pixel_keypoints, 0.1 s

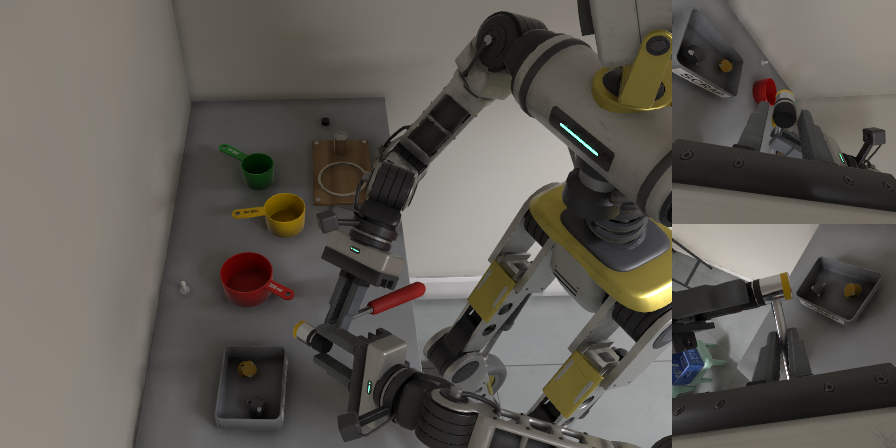R 3 140 1013, -37 93 7, -69 -32 65, 11. L -14 166 954, -69 -31 66, 10 -94 -34, 35. Base. Camera 991, 0 -68 -73

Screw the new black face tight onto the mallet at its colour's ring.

R531527500506646503497637496 L553740500491651499487708501 B500500500
